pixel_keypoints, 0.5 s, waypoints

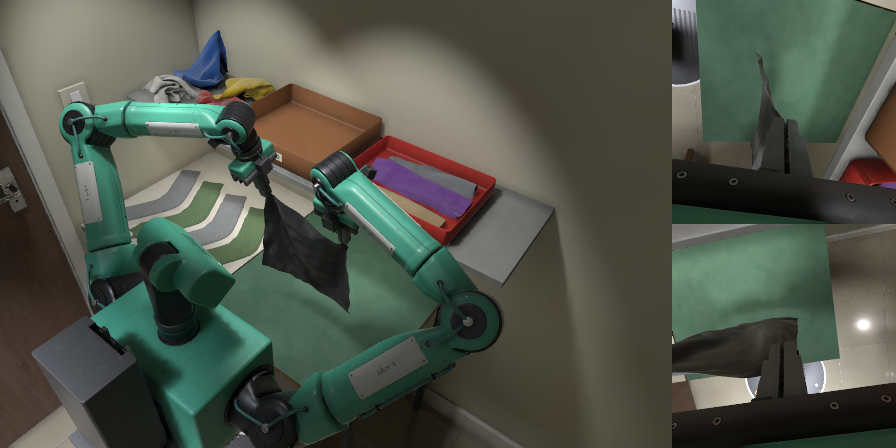R 19 30 1146, 11 61 79, 80 42 -43, 2. L -174 -82 1243, 19 66 73, 57 -68 46, 2. Base. Camera 1960, 3 -75 -66

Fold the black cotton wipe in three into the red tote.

R503443472506494473511498476 L411369475430424475426430478 B500500500
